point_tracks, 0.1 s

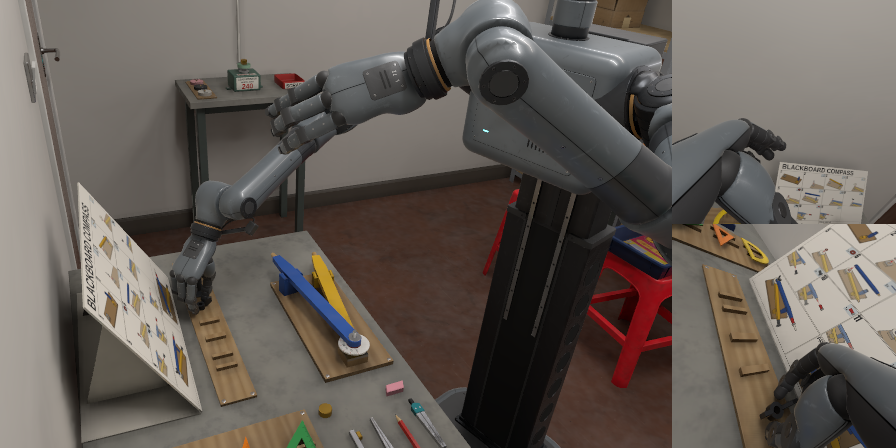R -292 164 1239, -6 86 50, -43 43 -79, 13, tips 17 26 123, 25 67 125, 6 43 75, -13 40 67. L -19 -137 714, -45 21 87, 83 -25 50, 96, tips 17 13 122, 29 -106 124, 6 -107 125, -18 -107 121. Camera 791, 6 -87 -49
0: (193.7, 252.9, 1.179)
1: (202.0, 296.2, 1.252)
2: (192.2, 304.6, 1.226)
3: (0.017, 0.026, 0.123)
4: (0.025, 0.067, 0.125)
5: (0.006, 0.043, 0.075)
6: (-0.013, 0.040, 0.067)
10: (368.9, 67.2, 0.610)
11: (358.0, 103.8, 0.743)
12: (277.6, 118.2, 0.685)
13: (0.017, 0.013, 0.122)
14: (0.029, -0.106, 0.124)
15: (0.006, -0.107, 0.125)
16: (-0.018, -0.107, 0.121)

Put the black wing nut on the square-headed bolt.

0: (194.0, 252.8, 1.179)
1: (202.1, 296.1, 1.253)
2: (192.4, 304.4, 1.226)
4: (0.025, 0.066, 0.125)
6: (-0.013, 0.039, 0.067)
10: (369.3, 66.9, 0.611)
11: (358.3, 103.5, 0.743)
12: (278.0, 117.8, 0.686)
